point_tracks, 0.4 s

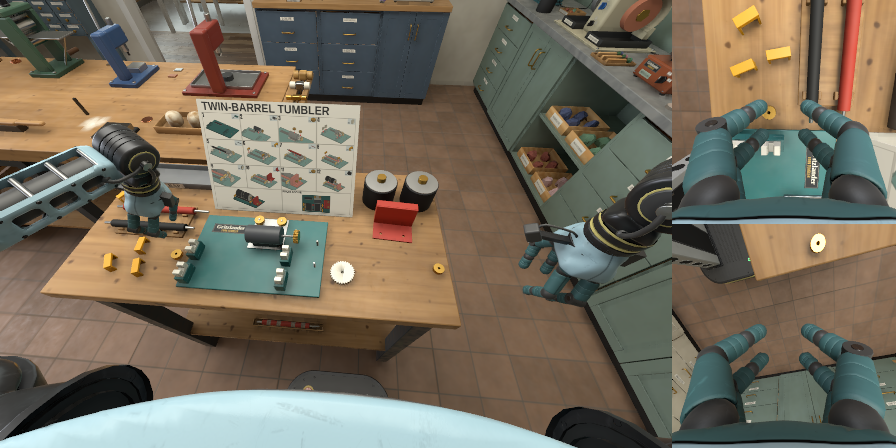R 361 97 432, 0 58 81, 29 -78 56, 35, tips 19 -26 131, 19 26 131, -19 26 131, -19 -26 131. L -423 -2 582, -33 54 77, 7 -80 59, 33, tips 18 25 131, 19 -25 131, -19 -25 131, -19 25 131. Base. Camera 583, 0 -58 -81
0: (597.4, 242.7, 0.335)
1: (541.0, 292.0, 0.417)
2: (535.5, 264.0, 0.448)
3: (0.019, -0.026, 0.131)
4: (0.019, 0.026, 0.131)
5: (-0.019, 0.026, 0.131)
6: (-0.019, -0.026, 0.131)
10: (144.0, 189.6, 0.489)
11: (163.5, 213.3, 0.598)
12: (152.4, 231.3, 0.566)
13: (0.018, 0.025, 0.131)
14: (0.019, -0.025, 0.131)
15: (-0.019, -0.025, 0.131)
16: (-0.019, 0.025, 0.131)
base: (0.000, 0.000, 0.000)

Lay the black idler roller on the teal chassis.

0: (597.1, 242.5, 0.335)
1: (540.8, 291.9, 0.417)
2: (535.3, 264.0, 0.448)
3: (0.019, -0.025, 0.131)
10: (101.6, 174.3, 0.527)
11: (140.7, 201.4, 0.640)
12: (129.5, 217.2, 0.609)
14: (0.019, -0.024, 0.131)
16: (-0.019, 0.024, 0.131)
